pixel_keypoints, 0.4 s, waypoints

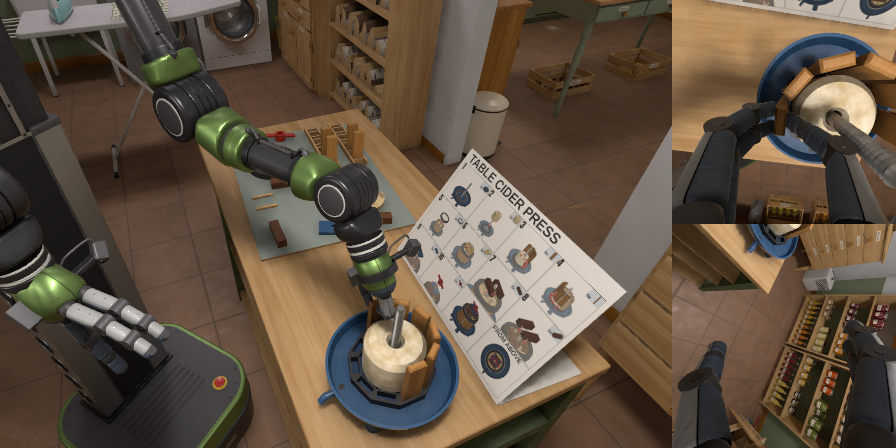R -252 158 537, 71 67 22, 60 -41 -69, 126, tips 0 -75 146, 12 74 147, -12 74 147. L 76 142 769, 14 63 76, 39 67 -63, 5, tips 0 8 144, 12 -14 146, -12 -14 146. Base. Camera 773, 1 -74 -67

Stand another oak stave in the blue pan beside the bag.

R213598499281707500316669501t500500500i500500500m500500500 L535566506544627508538615503t500479489i500521490m500521489 B500500500
